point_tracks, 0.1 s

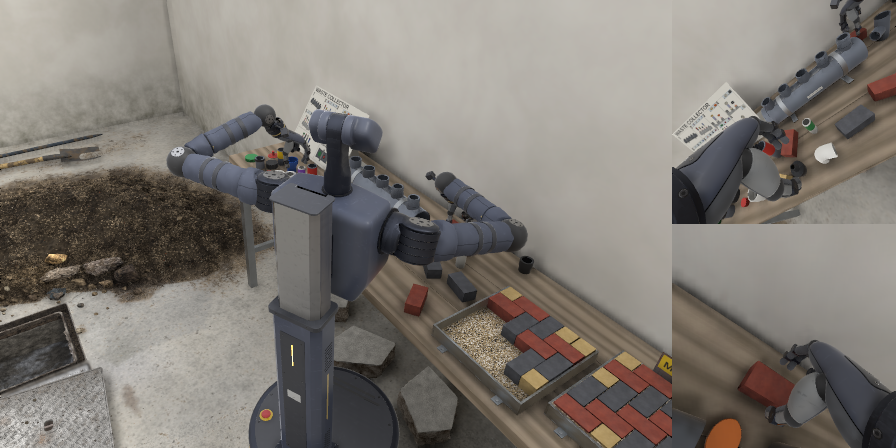R 440 -9 1854, -2 83 56, 87 -27 42, 66, tips 15 7 124, 24 88 126, 6 87 125, -10 40 66, -21 39 60. L -143 -222 1853, -2 82 57, -83 30 -47, 54, tips 15 -12 125, 24 -81 126, 6 -81 126, -10 -40 66, -21 -39 59. Base. Camera 1875, 2 -83 -56
0: (462.7, 191.9, 1.786)
1: (448.1, 223.8, 1.835)
2: (466.5, 217.5, 1.872)
3: (0.015, 0.007, 0.124)
4: (0.024, 0.088, 0.126)
5: (0.006, 0.087, 0.125)
6: (-0.010, 0.040, 0.066)
7: (-0.021, 0.039, 0.060)
10: (294.2, 130.2, 1.785)
11: (286.1, 163.7, 1.836)
12: (303.9, 158.6, 1.870)
13: (0.015, -0.012, 0.125)
14: (0.024, -0.081, 0.126)
15: (0.006, -0.081, 0.126)
16: (-0.010, -0.040, 0.066)
17: (-0.021, -0.039, 0.059)
base: (0.000, 0.000, 0.000)

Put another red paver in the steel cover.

0: (462.8, 194.3, 1.791)
1: (448.4, 226.0, 1.840)
2: (466.5, 219.7, 1.876)
5: (0.006, 0.088, 0.125)
10: (294.2, 130.2, 1.785)
11: (286.2, 163.7, 1.836)
12: (303.9, 158.6, 1.870)
14: (0.024, -0.082, 0.126)
